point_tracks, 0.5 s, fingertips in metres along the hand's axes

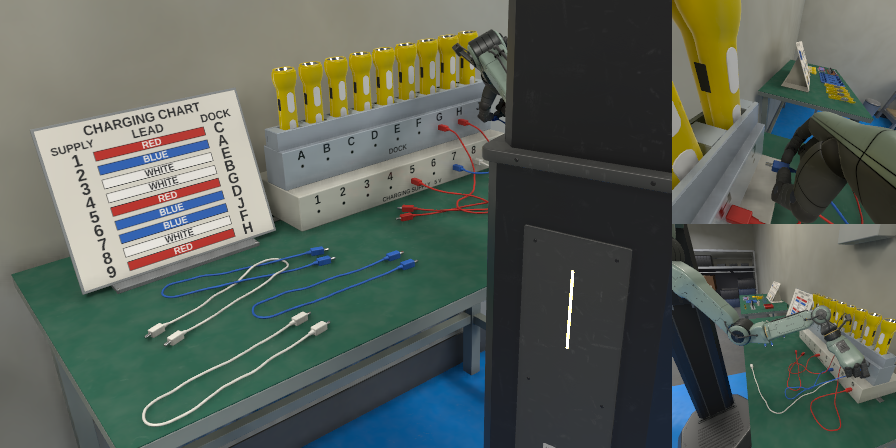R 389 -256 1708, -15 70 70, 86 -25 44, 0, tips 23 43 128, 25 70 131, 8 54 76, -14 52 67. Base. Camera 599, -7 -91 -40
0: (507.7, 78.5, 1.625)
1: (489.1, 120.4, 1.704)
2: (495.3, 118.8, 1.713)
3 thumb: (0.023, 0.043, 0.128)
4 index: (0.025, 0.070, 0.131)
5 middle: (0.008, 0.054, 0.076)
6 ring: (-0.014, 0.052, 0.067)
base: (0.000, 0.000, 0.000)

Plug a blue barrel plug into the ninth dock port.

0: (504.7, 79.9, 1.635)
1: (486.4, 121.2, 1.716)
2: (492.6, 119.6, 1.724)
3 thumb: (0.024, 0.055, 0.123)
4 index: (0.027, 0.057, 0.123)
5 middle: (0.008, 0.054, 0.074)
6 ring: (-0.014, 0.052, 0.066)
